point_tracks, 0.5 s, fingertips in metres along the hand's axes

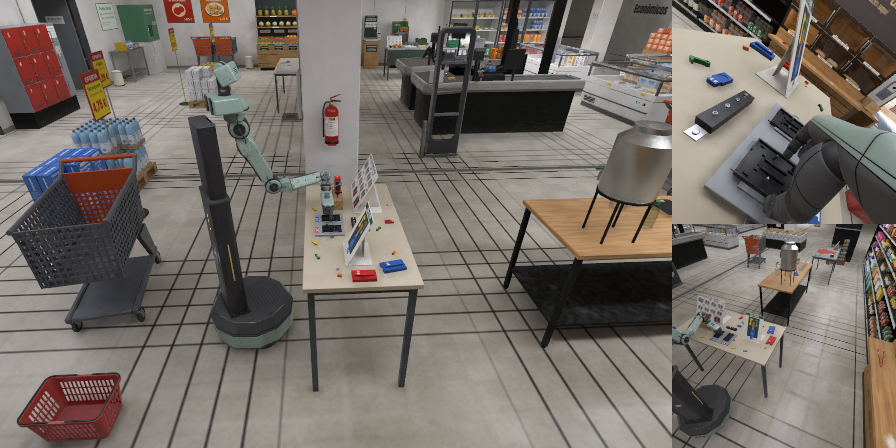R -38 -52 2463, 1 85 52, 6 52 -85, 42, tips 20 14 149, 19 98 150, 8 54 76, -13 52 67. Base. Camera 2133, 0 -85 -52
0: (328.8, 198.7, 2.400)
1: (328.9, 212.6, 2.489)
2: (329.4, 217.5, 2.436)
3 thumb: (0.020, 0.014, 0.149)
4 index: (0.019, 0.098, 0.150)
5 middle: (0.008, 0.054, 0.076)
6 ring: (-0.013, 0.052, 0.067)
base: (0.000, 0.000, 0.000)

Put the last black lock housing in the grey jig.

0: (328.8, 198.8, 2.400)
1: (328.9, 212.6, 2.491)
2: (329.4, 217.7, 2.435)
3 thumb: (0.021, 0.012, 0.149)
4 index: (0.019, 0.101, 0.150)
